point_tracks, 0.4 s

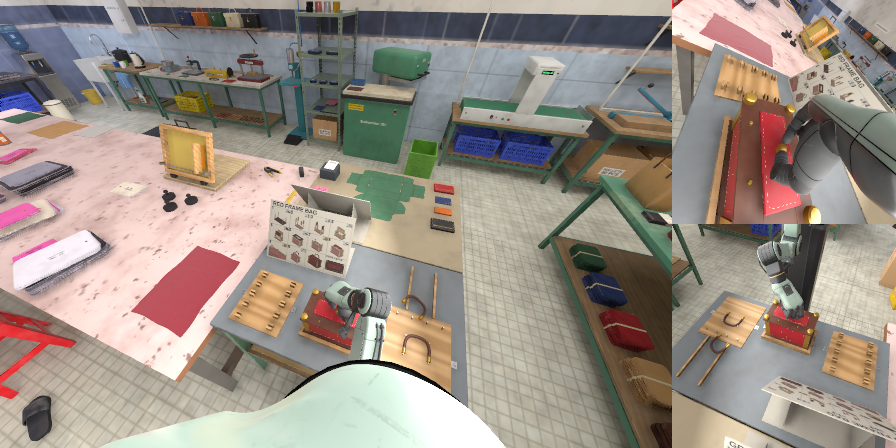R 4 307 799, 0 70 72, -65 -55 53, 8, tips 23 36 129, 25 71 131, 8 54 75, -14 52 67. Base. Head 23 46. Camera 940, 0 -70 -72
0: (336.4, 293.2, 0.713)
1: (338.8, 312.1, 0.791)
2: (333.7, 306.2, 0.806)
3: (0.023, 0.036, 0.129)
4: (0.025, 0.071, 0.131)
5: (0.008, 0.054, 0.075)
6: (-0.014, 0.052, 0.067)
base: (0.000, 0.000, 0.000)
head: (0.401, 0.798)

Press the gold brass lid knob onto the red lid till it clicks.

0: (336.4, 292.5, 0.709)
1: (339.1, 311.9, 0.787)
2: (333.4, 305.3, 0.804)
3: (0.023, 0.035, 0.129)
4: (0.024, 0.077, 0.131)
5: (0.008, 0.053, 0.087)
6: (-0.014, 0.049, 0.078)
